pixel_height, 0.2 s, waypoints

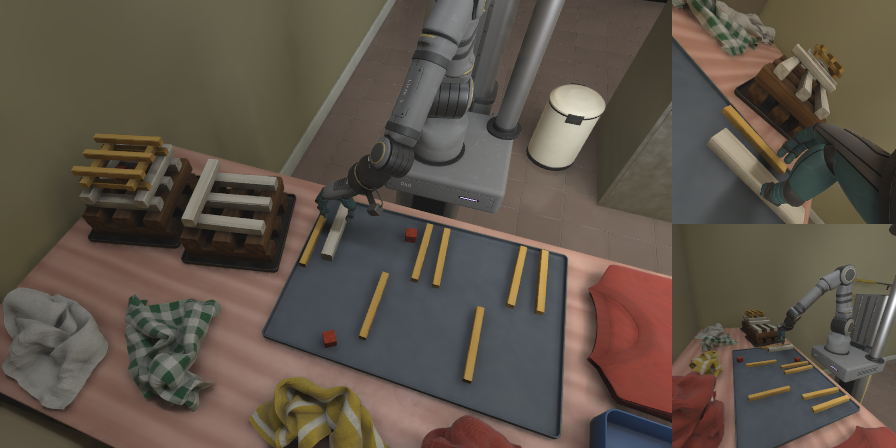R -21 725 573, 0 100 0, -96 0 29, 37, tips 13 15 104, 18 64 106, 3 64 105. Base. Camera 790, -3 80 60, 100 3 0

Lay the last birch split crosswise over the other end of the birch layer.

R336216057500500500499t500500500m500500500 B500500500
